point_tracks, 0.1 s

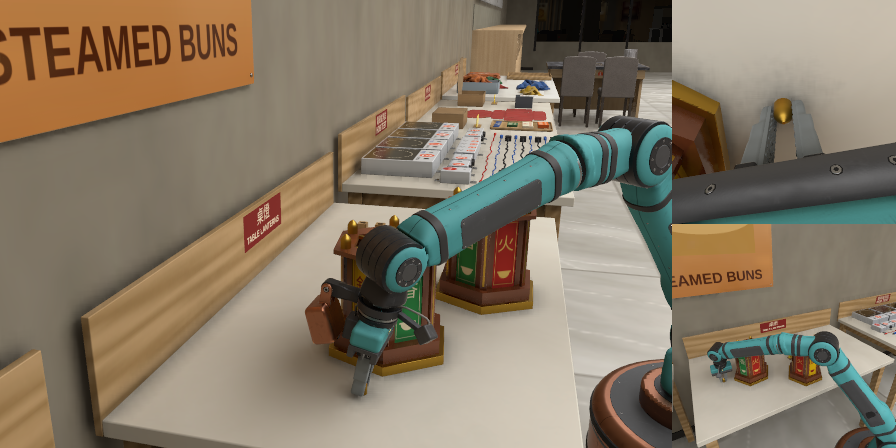R 40 257 1075, -19 92 35, -32 28 -91, 18. Camera 580, 0 -96 -29
0: (375.6, 317.8, 1.033)
1: (363.3, 376.3, 1.092)
2: (356.7, 388.0, 1.058)

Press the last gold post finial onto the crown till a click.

0: (375.7, 314.1, 1.031)
1: (361.8, 375.5, 1.082)
2: (358.3, 381.7, 1.064)
